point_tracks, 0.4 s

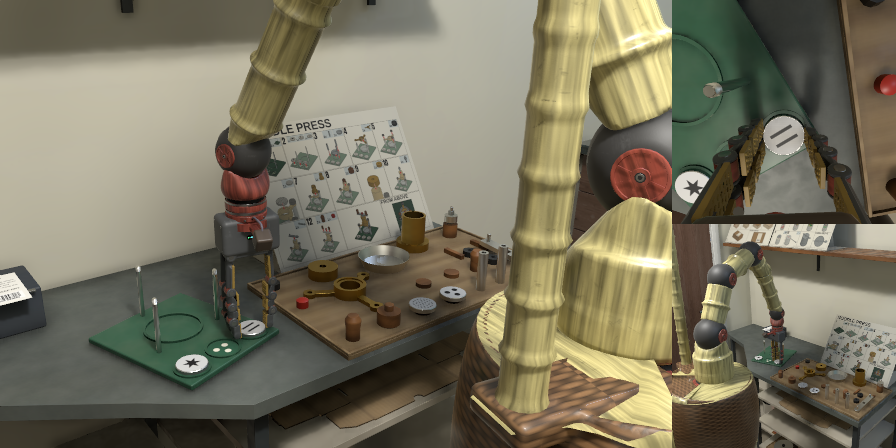R -138 151 1102, -1 94 35, 90 -15 42, 45. Base. Camera 1372, 1 -94 -35
0: (246.8, 248.1, 1.059)
1: (230.5, 320.8, 1.088)
2: (268.4, 312.6, 1.115)
base: (0.000, 0.000, 0.000)

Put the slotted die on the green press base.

0: (246.9, 248.0, 1.059)
1: (224.0, 322.1, 1.084)
2: (274.4, 311.3, 1.119)
